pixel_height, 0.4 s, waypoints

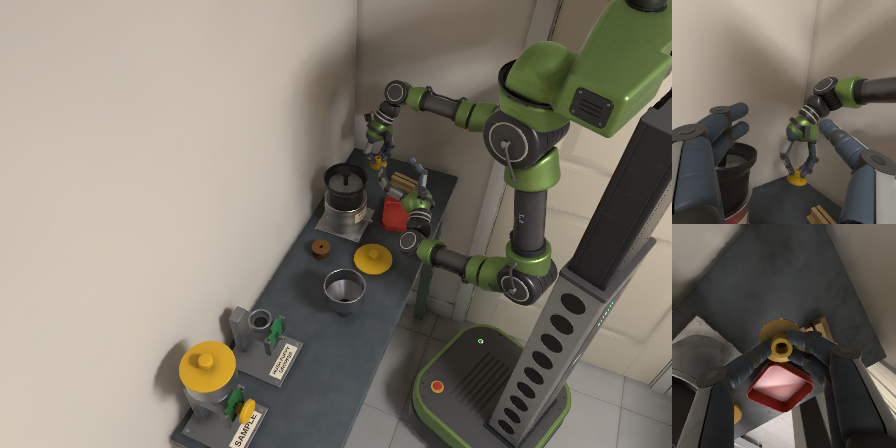R 132 1254 1395, 3 100 3, 84 -4 54, 14, tips 0 -21 145, 12 11 146, -12 10 147. L 166 1106 1187, -45 -40 80, 88 -4 48, 78, tips 0 48 145, 12 -47 147, -12 -47 146. Base. Camera 1376, 0 75 66, 100 1 0

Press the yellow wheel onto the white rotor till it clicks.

R387154211475492478486t500515494i500489495m500485493 L397191228500456546501i500500500m500500501 B500500500
